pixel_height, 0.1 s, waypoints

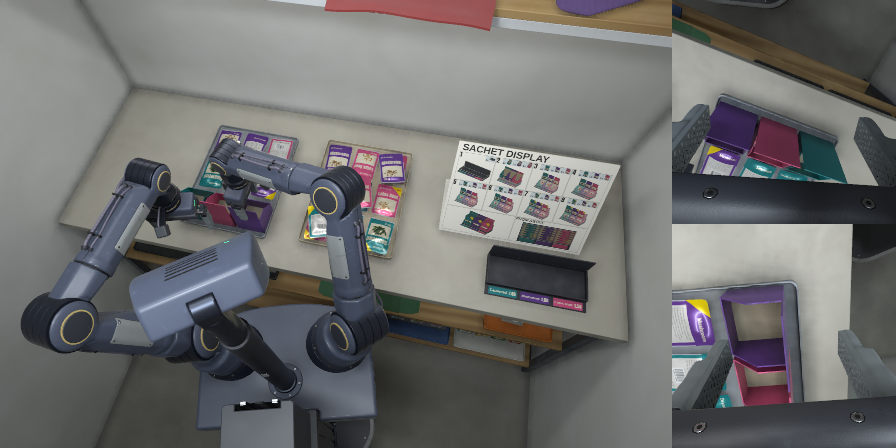R -303 1103 630, 0 100 0, -25 0 -97, 80. L -420 984 500, 0 100 0, -100 0 -7, 110. Base. Camera 1305, -5 89 45, 100 5 0

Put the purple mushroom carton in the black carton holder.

R248202201500500500500 L186225320500500500500 B501503507
